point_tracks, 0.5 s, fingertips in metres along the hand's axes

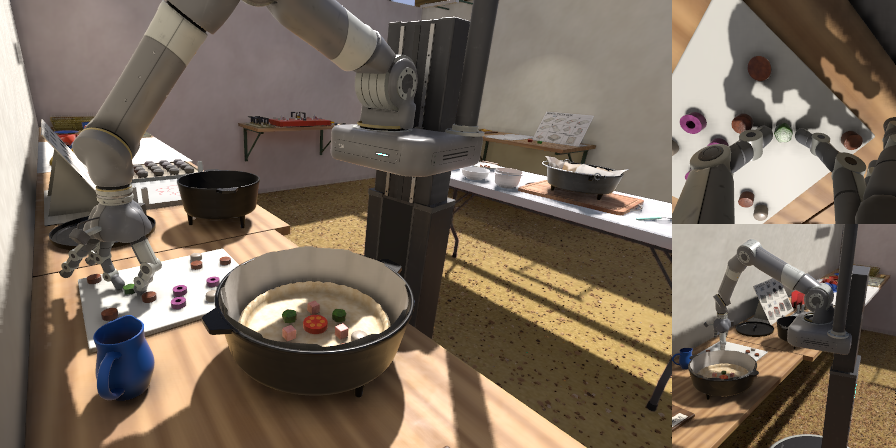R -426 119 774, -6 93 36, -96 -15 23, 29, tips 0 -27 175, 30 124 157, 0 25 178, -30 125 157. Base. Camera 439, 5 -93 -35
0: (119.3, 226.6, 0.732)
1: (137.8, 283.0, 0.769)
2: (117.8, 278.5, 0.780)
3 thumb: (0.000, -0.027, 0.175)
4 index: (0.030, 0.124, 0.157)
5 middle: (0.000, 0.025, 0.178)
6 ring: (-0.030, 0.125, 0.157)
base: (0.000, 0.000, 0.000)

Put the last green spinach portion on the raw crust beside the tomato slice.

0: (119.3, 227.1, 0.731)
1: (132.7, 282.4, 0.771)
2: (122.7, 280.1, 0.777)
3 thumb: (0.000, -0.019, 0.176)
5 middle: (0.000, 0.014, 0.179)
